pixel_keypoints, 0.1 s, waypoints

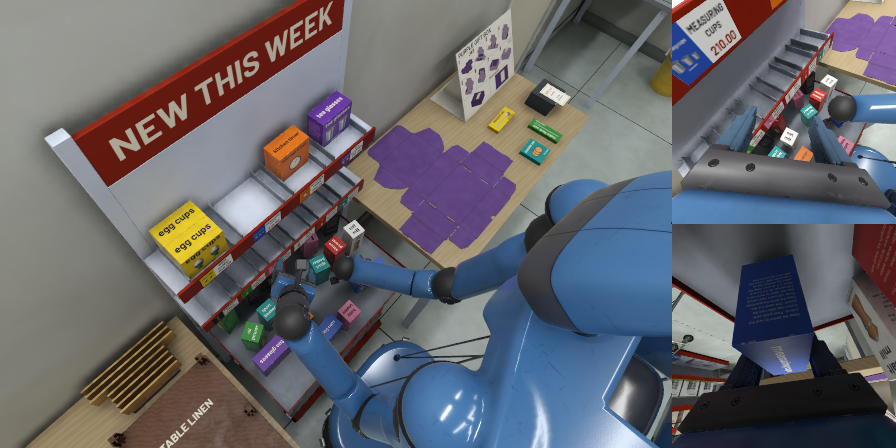R 123 168 1497, 43 15 89, -50 -78 37, 60. L -107 117 1092, -7 -39 92, 90 37 22, 74. Base. Camera 2160, 7 -48 -87

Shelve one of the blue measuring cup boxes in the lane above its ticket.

R521567501539582501529558499 L456605501474577501441559501 B500500500
